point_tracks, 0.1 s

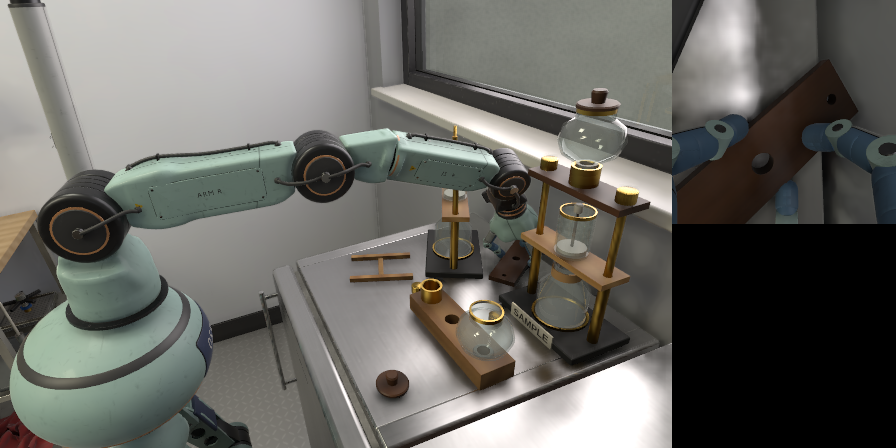R 414 61 973, 40 61 68, 91 -15 -40, 50, tips 0 -37 146, 20 12 144, -32 21 147. Base. Camera 589, -11 -87 -48
0: (511.7, 216.9, 0.891)
1: (501.7, 251.8, 0.987)
2: (534.8, 247.9, 0.959)
3: (0.000, -0.037, 0.146)
4: (0.020, 0.012, 0.144)
5: (-0.032, 0.021, 0.147)
base: (0.000, 0.000, 0.000)

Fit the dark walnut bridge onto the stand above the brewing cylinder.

0: (511.4, 214.6, 0.890)
1: (505.3, 249.4, 0.982)
2: (531.3, 246.1, 0.961)
3: (0.000, -0.031, 0.145)
4: (0.022, 0.013, 0.144)
5: (-0.027, 0.015, 0.145)
